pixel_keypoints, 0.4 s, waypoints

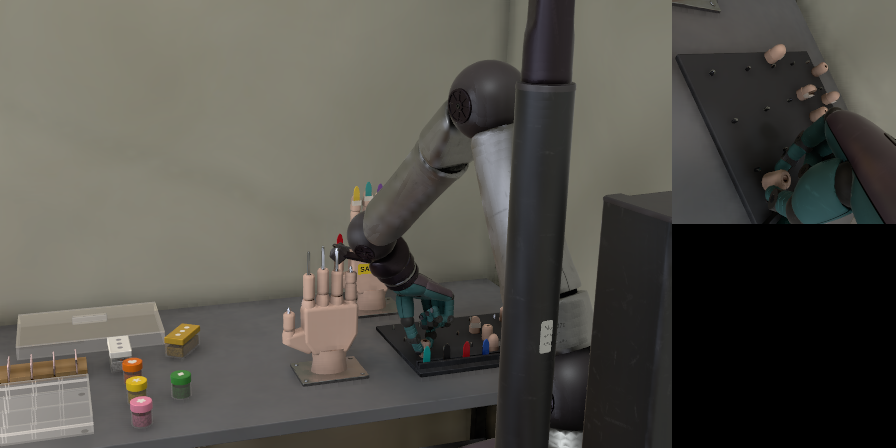R 146 197 1488, 12 98 15, 68 -19 71, 4, tips 15 32 124, 16 60 125, 7 43 71, -10 40 63, -21 40 56. Camera 616, 1 -96 -27

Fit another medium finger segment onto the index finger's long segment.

R578524489583633491589628489t501509497i501492497m500500495r500500497l500501497
